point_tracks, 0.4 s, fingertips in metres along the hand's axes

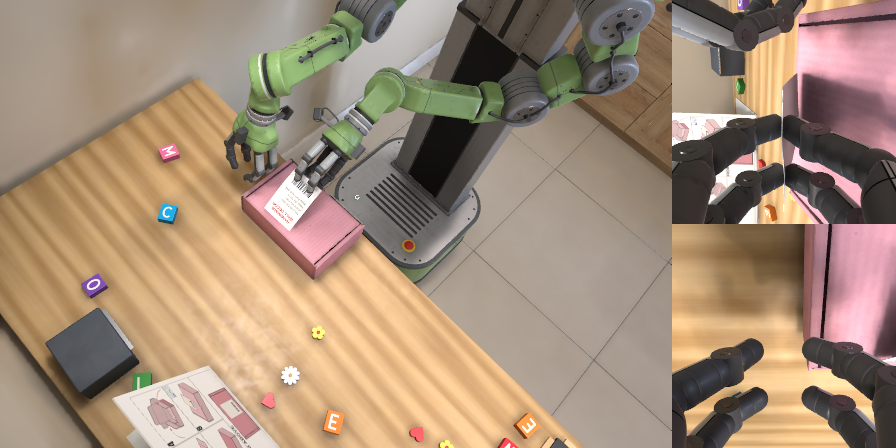R -189 -123 1183, -29 57 77, 70 67 -23, 24, tips 19 -20 146, 18 20 147, -18 20 147, -18 -19 147. L -62 -88 1161, -66 75 10, 24 8 97, 0, tips 18 4 145, 18 -7 146, -18 -5 146, -18 6 146. Base. Camera 1140, 13 -44 -89
0: (256.8, 126.0, 1.090)
1: (239.9, 158.8, 1.188)
2: (253.5, 172.1, 1.178)
3 thumb: (0.019, -0.020, 0.146)
4 index: (0.018, 0.020, 0.147)
5 middle: (-0.018, 0.020, 0.147)
6 ring: (-0.018, -0.019, 0.147)
10: (343.3, 137.6, 1.149)
11: (307.0, 181.8, 1.170)
12: (304.3, 180.3, 1.151)
13 thumb: (0.018, 0.004, 0.145)
14 index: (0.018, -0.007, 0.146)
15 middle: (-0.018, -0.005, 0.146)
16 ring: (-0.018, 0.006, 0.146)
base: (0.000, 0.000, 0.000)

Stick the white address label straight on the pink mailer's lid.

0: (262.2, 140.8, 1.078)
1: (247.7, 171.1, 1.180)
2: (261.8, 184.6, 1.170)
3 thumb: (0.019, -0.020, 0.147)
6 ring: (-0.018, -0.020, 0.147)
10: (345.6, 141.0, 1.172)
11: (309.9, 184.1, 1.194)
12: (307.3, 182.8, 1.175)
13 thumb: (0.018, -0.004, 0.141)
14 index: (0.018, 0.006, 0.140)
15 middle: (-0.018, 0.010, 0.138)
16 ring: (-0.018, -0.003, 0.143)
